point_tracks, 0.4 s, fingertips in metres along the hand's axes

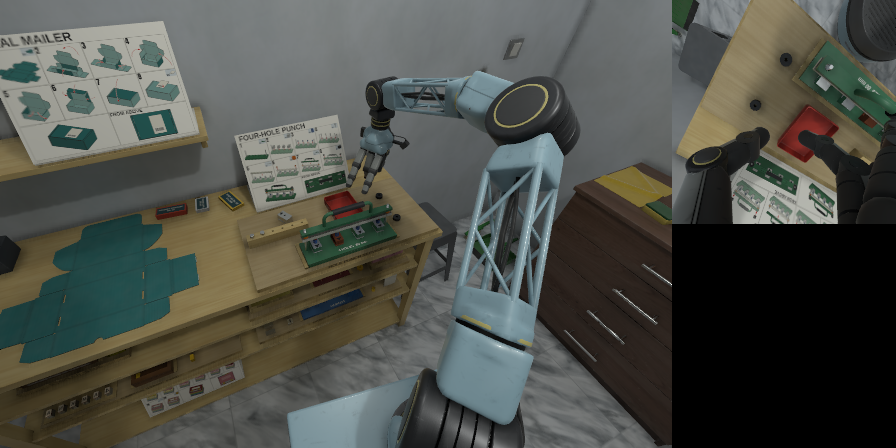R 137 -187 1077, -1 69 72, -55 60 -58, 38, tips 0 -32 176, 30 125 157, 0 30 178, -30 124 157. Camera 1636, 0 -70 -71
0: (377.1, 140.6, 0.990)
1: (377.4, 166.5, 1.094)
2: (369.6, 174.6, 1.060)
3 thumb: (0.000, -0.032, 0.176)
4 index: (0.030, 0.125, 0.157)
5 middle: (0.000, 0.030, 0.178)
6 ring: (-0.030, 0.124, 0.157)

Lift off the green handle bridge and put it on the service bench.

0: (370.7, 144.9, 0.952)
1: (374.8, 173.6, 1.047)
2: (360.2, 178.0, 1.029)
3 thumb: (0.000, -0.031, 0.176)
4 index: (0.030, 0.125, 0.156)
